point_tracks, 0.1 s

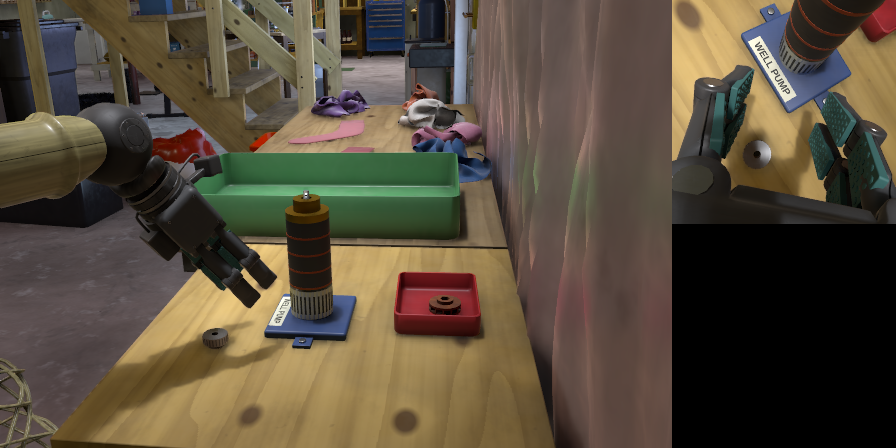R -119 65 847, 52 64 56, 58 22 -79, 60. Base. Camera 418, -4 -94 -33
0: (177.2, 212.0, 0.780)
1: (225.1, 266.3, 0.879)
2: (255.5, 284.4, 0.815)
base: (0.000, 0.000, 0.000)

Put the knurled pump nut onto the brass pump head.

0: (182.9, 207.4, 0.783)
1: (218.1, 272.3, 0.877)
2: (249.3, 290.6, 0.815)
